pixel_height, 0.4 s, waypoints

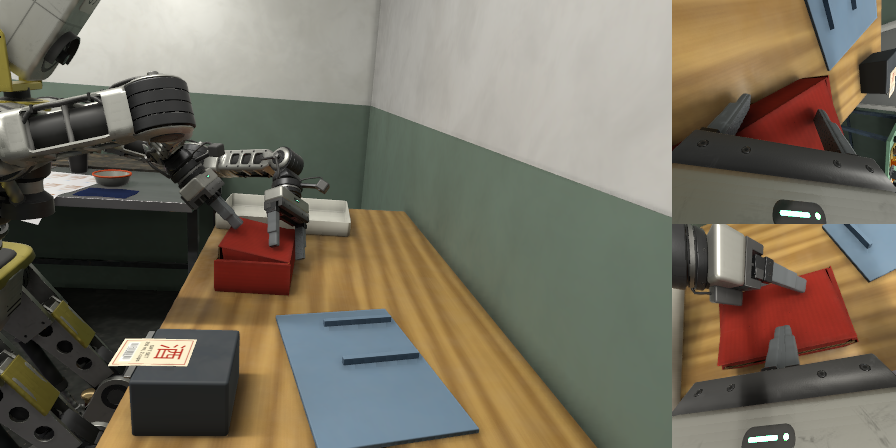R -189 298 955, 71 71 0, -1 0 -100, 0. L -77 347 953, 11 76 -64, -51 -51 -69, 89. Base. Camera 411, 2 29 96, 100 -7 0

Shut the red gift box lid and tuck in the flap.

R231237075500500500500 L287249058501499500499 B500500500
